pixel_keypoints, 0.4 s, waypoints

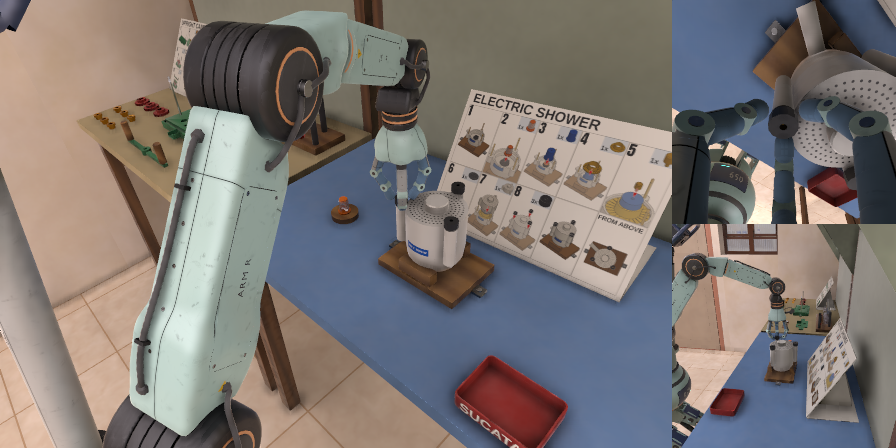R 125 -53 857, 11 79 60, 82 27 -50, 30, tips 0 -23 146, 20 12 146, -20 12 146. Camera 658, -11 -79 -60

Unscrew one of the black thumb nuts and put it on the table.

R563372500554454497574461504t500505500i496498500m502498499
